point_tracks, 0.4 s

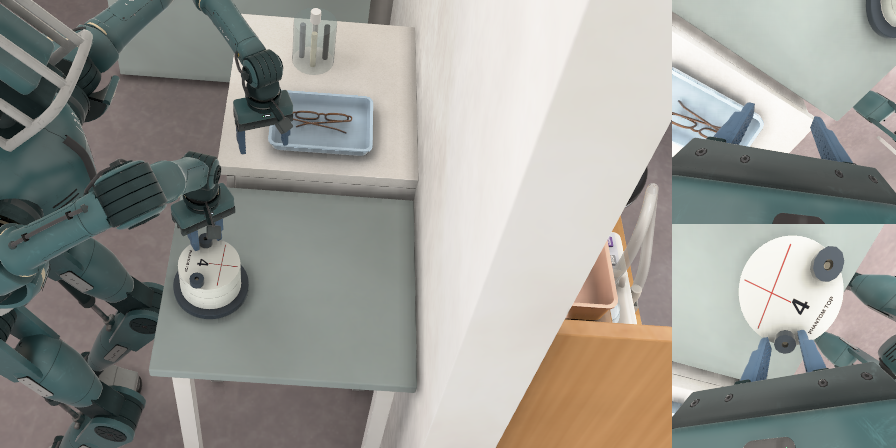R -254 28 1737, -6 59 81, -84 41 -36, 38. L -149 -168 1832, -6 59 81, -95 22 -23, 80. Base. Camera 2347, 7 -59 -80
0: (201.5, 200.2, 1.640)
1: (218.4, 231.4, 1.747)
2: (191.8, 243.7, 1.726)
10: (262.2, 101.1, 1.736)
11: (239.2, 146.6, 1.821)
12: (285.8, 137.0, 1.844)
base: (0.000, 0.000, 0.000)

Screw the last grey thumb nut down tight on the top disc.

0: (201.4, 200.1, 1.640)
1: (214.1, 227.6, 1.752)
2: (195.5, 247.4, 1.721)
10: (262.2, 101.1, 1.735)
11: (239.2, 146.6, 1.821)
12: (285.8, 137.0, 1.844)
